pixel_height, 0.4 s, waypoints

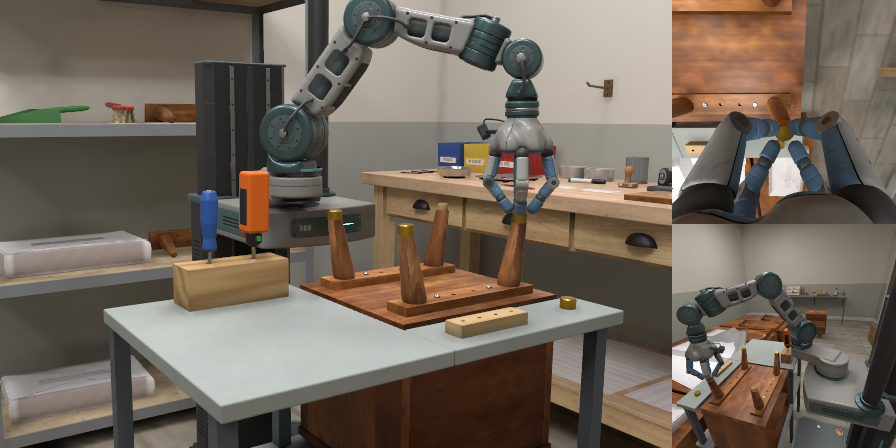R 339 158 1289, 2 100 -2, 98 -2 -21, 23, tips 0 -20 156, 22 0 157, 0 22 157, -20 0 157. Base. Camera 321, 0 15 99, 100 0 0

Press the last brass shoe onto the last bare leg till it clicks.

R537201174498500493519t500489501i509500501m500508500r490500500 B500500500
